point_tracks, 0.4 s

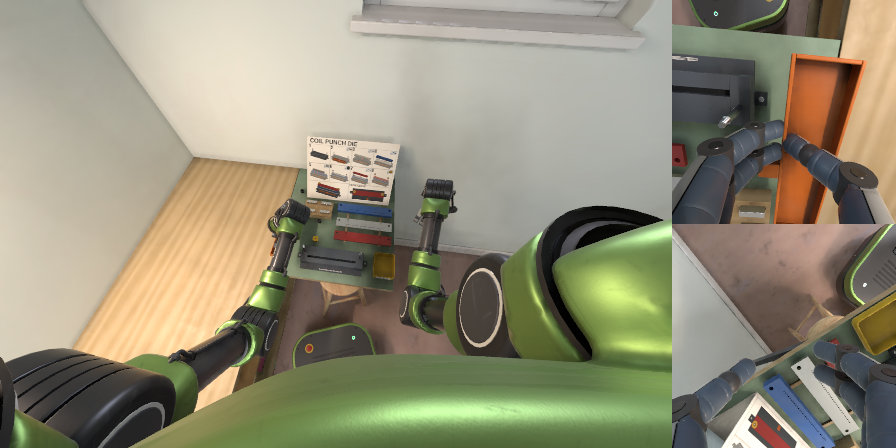R 353 -36 901, 0 50 87, -61 68 -39, 52, tips 0 -35 145, 12 34 147, -12 34 147. L -200 66 909, 0 49 87, -99 -13 7, 0, tips 0 7 144, 12 -7 146, -12 -7 146. Base. Head -12 60. Camera 951, 0 -50 -87
0: (434.1, 196.1, 0.797)
1: (426.7, 208.3, 0.915)
2: (418.6, 220.2, 0.886)
3: (0.000, -0.035, 0.145)
4: (0.012, 0.034, 0.147)
5: (-0.012, 0.034, 0.147)
10: (279.5, 224.8, 0.805)
11: (283.3, 238.8, 0.910)
12: (288.1, 239.5, 0.908)
13: (0.000, 0.007, 0.144)
14: (0.012, -0.007, 0.146)
15: (-0.012, -0.007, 0.146)
base: (0.000, 0.000, 0.000)
head: (-0.211, 1.048)

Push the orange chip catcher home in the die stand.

0: (434.1, 196.1, 0.797)
1: (426.8, 208.2, 0.915)
2: (418.6, 220.1, 0.887)
10: (286.9, 227.9, 0.763)
11: (291.0, 242.2, 0.868)
12: (295.1, 244.8, 0.862)
13: (0.000, -0.019, 0.127)
14: (0.012, 0.016, 0.134)
15: (-0.012, 0.016, 0.134)
